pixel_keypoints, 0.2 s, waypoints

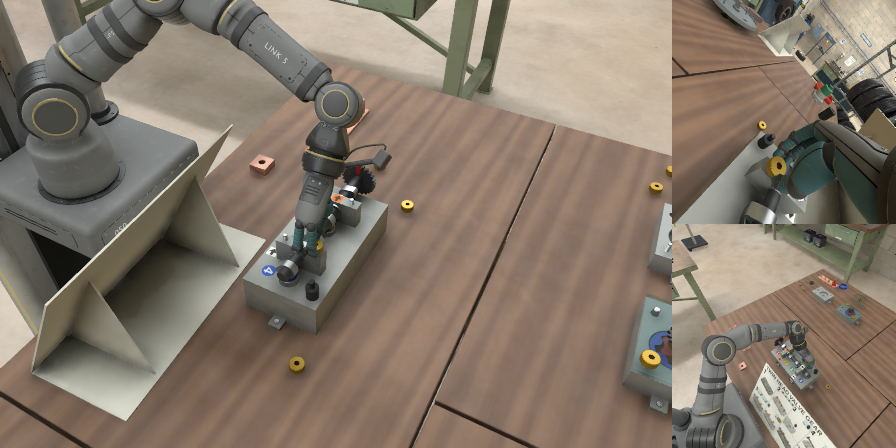R -32 33 905, 0 71 70, -46 62 -64, 14, tips 5 25 103, 20 52 105, 3 51 105. Base. Camera 1635, 0 -71 -70

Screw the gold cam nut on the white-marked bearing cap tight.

R476443500484519502473542499t500499500i500501500m500501500 B500500500
